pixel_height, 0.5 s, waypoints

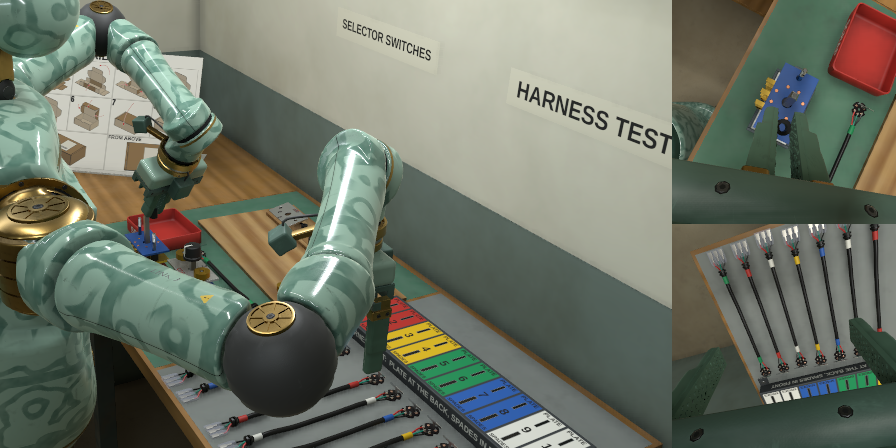R 46 530 853, 0 100 0, -48 0 87, 110. L -280 601 1351, -39 85 36, 68 1 73, 12. Base. Camera 764, 3 41 91, 100 -6 0

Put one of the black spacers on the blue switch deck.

R345335233500499500500 L153216146500500500497 B500500500
